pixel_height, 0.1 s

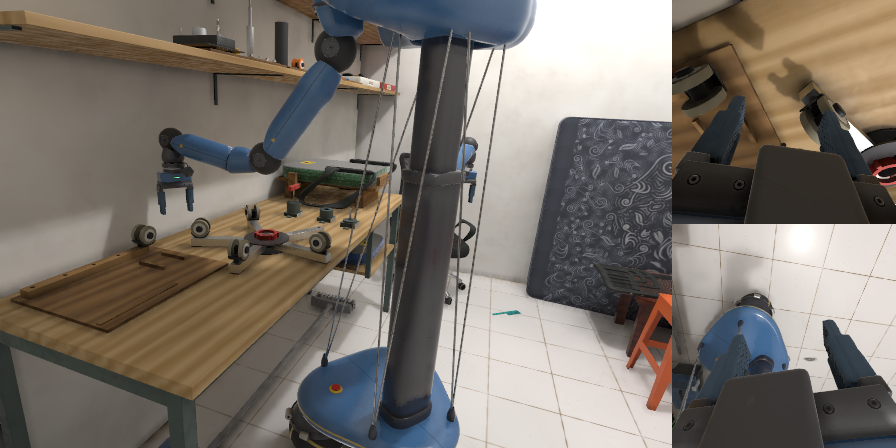R 548 355 1654, 0 100 0, 100 0 -3, 76. L -507 353 1268, 3 100 -4, 78 0 63, 76. Base. Camera 483, 1 29 96, 100 -5 0

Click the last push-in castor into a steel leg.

R459198127 L164210129500546500500 B500500500
